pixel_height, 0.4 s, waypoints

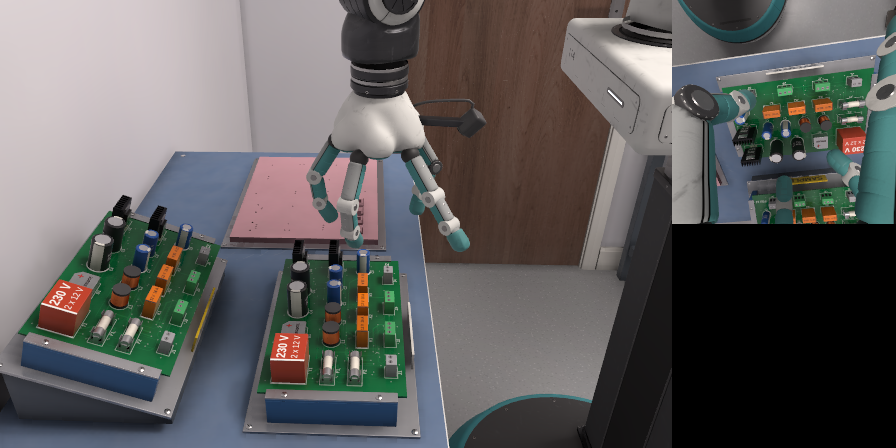R 43 356 624, 0 100 -1, -90 0 -43, 91, tips 0 -54 147, 112 -36 130, 31 43 146, -31 43 146, -113 -36 129. Base. Camera 516, -1 51 86, 100 1 0

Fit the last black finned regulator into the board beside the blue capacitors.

R389211175500485500535t500481500i500500500m511515500r489515500l500500499 B500500500
